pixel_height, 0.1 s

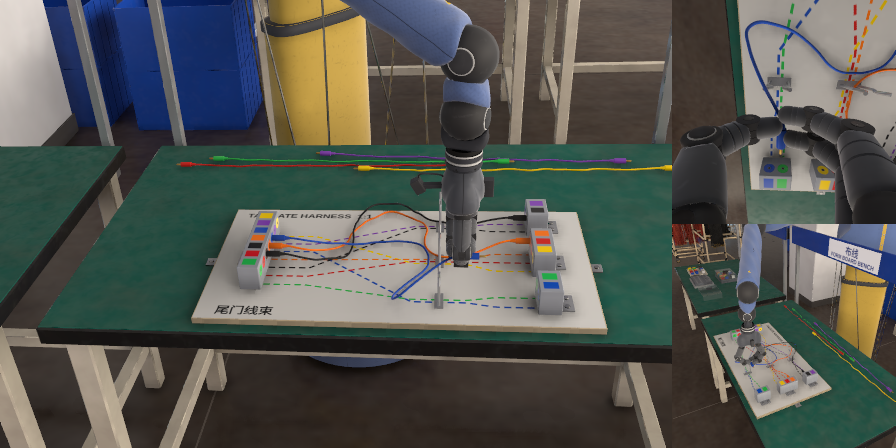R 167 778 1135, -1 100 0, 13 0 99, 0, tips 0 -14 160, 15 3 161, -15 11 161. Base. Camera 882, -3 52 85, 100 6 0

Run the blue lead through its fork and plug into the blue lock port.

R460255102500500498500t500510494i500493496m500491495 B500500500
